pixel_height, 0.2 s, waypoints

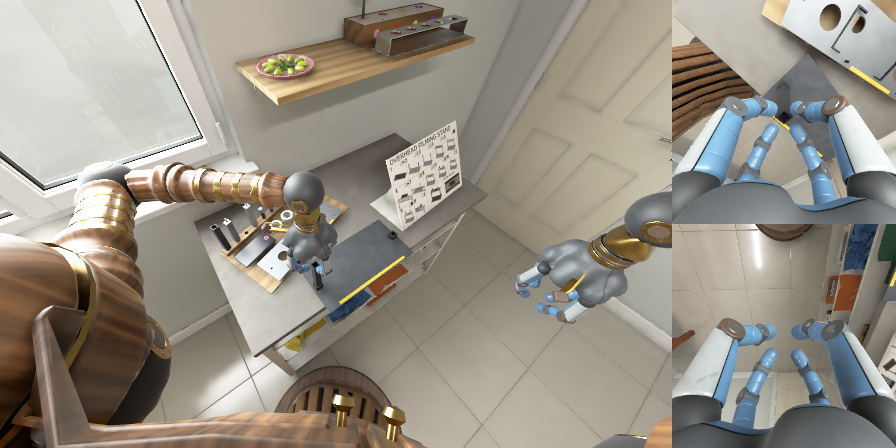R 480 559 222, 0 100 0, 19 0 98, 38, tips 0 -29 179, 28 0 179, 0 29 178, -28 0 179. L -64 628 348, 0 100 1, -61 0 79, 32, tips 0 26 178, 26 0 179, 0 -26 179, -26 0 179. Base. Camera 808, 0 79 61, 100 0 0

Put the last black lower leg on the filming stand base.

R539294249500500500501t500500500i501500500m500499499r501500500 L307255197500499500498t500498499i496500498m500504498r505500498 B500500500
